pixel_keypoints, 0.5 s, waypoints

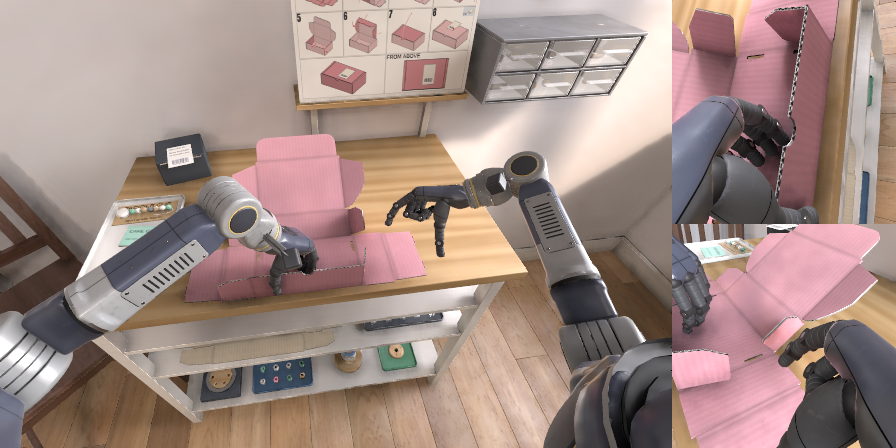R 147 16 674, -49 81 33, -74 -59 34, 81, tips 18 -31 114, 21 88 126, 5 40 64, -10 38 58, -22 37 54. L -86 106 634, -14 79 60, -68 36 -63, 59, tips 18 -10 125, 20 -86 125, 4 -82 125, -12 -78 122, -27 -80 109. Base. Head -14 46. Camera 1335, 0 -69 -72

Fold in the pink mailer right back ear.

R604438538578524497548481522t500500500i500500500m500500500r500500500l500500500 L460515515439599510467573506t497498500i501503501m500502500r500500500l500500500 B500500500
